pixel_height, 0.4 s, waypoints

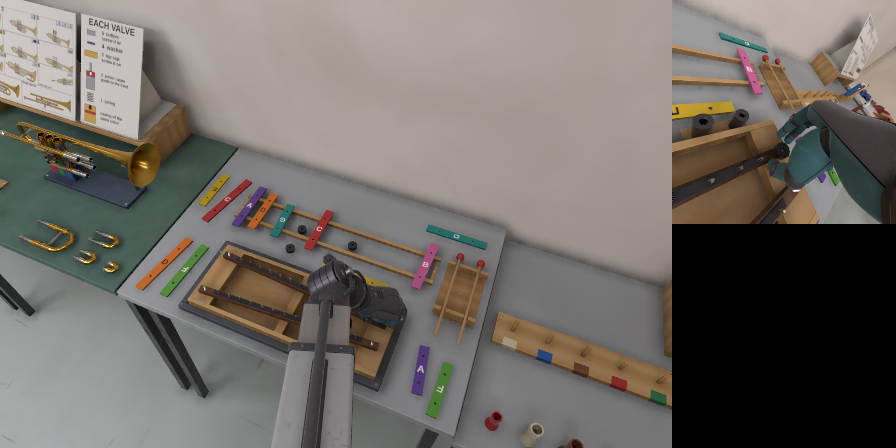R 103 934 520, 1 100 1, 98 -1 22, 34, tips 16 24 122, 24 73 123, 7 73 123, -8 29 70, -17 31 62. Base. Camera 1000, 0 76 65, 100 -1 0

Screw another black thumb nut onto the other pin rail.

R379316066500500500499t499499501i500499500m499499500r500503507l500501504 B500500500
